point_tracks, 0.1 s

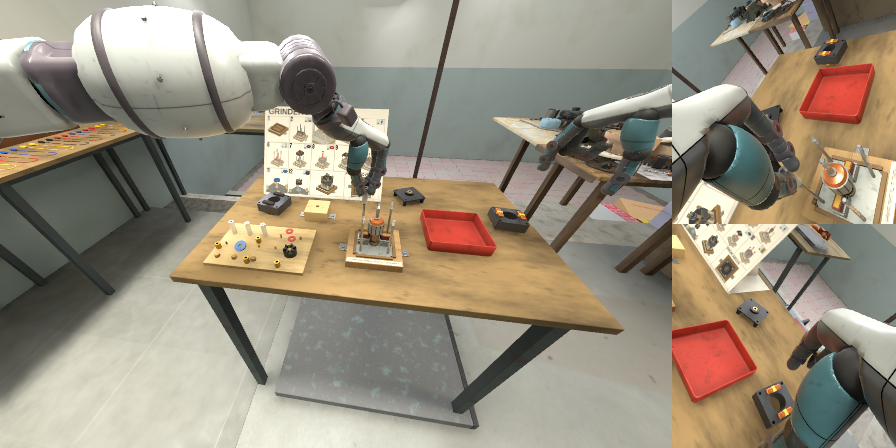R 489 -104 457, -1 79 62, -42 -56 71, 63, tips 21 1 153, 21 114 155, 9 55 93. L 66 -86 512, 4 77 63, -79 41 -45, 1, tips 21 -46 153, 34 -66 155, 9 -69 155. Base. Head 4 38. Camera 418, 0 -79 -61
0: (621.5, 107.1, 0.383)
1: (600.6, 180.9, 0.427)
2: (552.2, 164.5, 0.487)
3: (0.021, 0.001, 0.153)
4: (0.021, 0.114, 0.155)
5: (0.009, 0.055, 0.093)
10: (366.8, 131.4, 0.437)
11: (360.6, 187.1, 0.508)
12: (367.4, 184.1, 0.517)
13: (0.021, -0.046, 0.153)
14: (0.034, -0.066, 0.155)
15: (0.009, -0.069, 0.155)
base: (0.000, 0.000, 0.000)
head: (0.075, 0.661)

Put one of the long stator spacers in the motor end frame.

0: (621.6, 107.1, 0.383)
1: (600.6, 180.8, 0.428)
2: (552.4, 164.6, 0.487)
5: (0.009, 0.054, 0.092)
10: (366.8, 131.3, 0.436)
11: (360.8, 187.0, 0.508)
12: (367.2, 184.1, 0.517)
13: (0.022, -0.052, 0.151)
14: (0.033, -0.063, 0.154)
15: (0.009, -0.065, 0.153)
